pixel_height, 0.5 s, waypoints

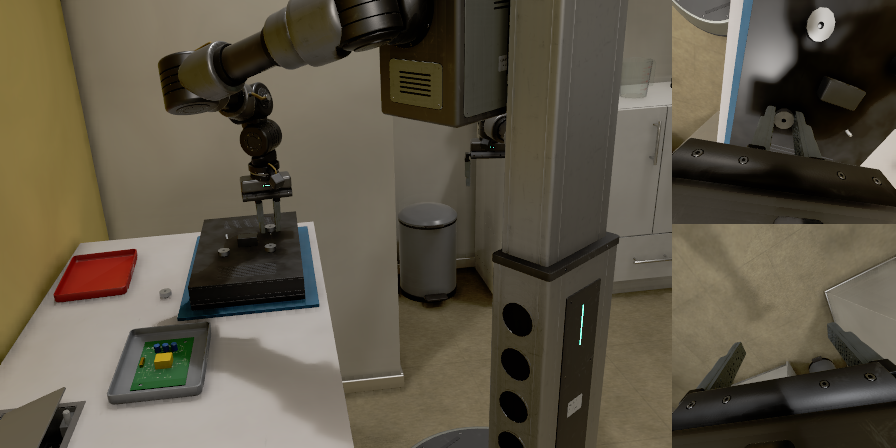R 400 621 1808, 0 100 0, -99 0 14, 110. L -186 565 1420, 0 100 0, -98 0 -19, 24. Base. Camera 645, -2 37 93, 100 6 0

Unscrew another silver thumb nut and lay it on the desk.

R489180024 L248218109500561499496
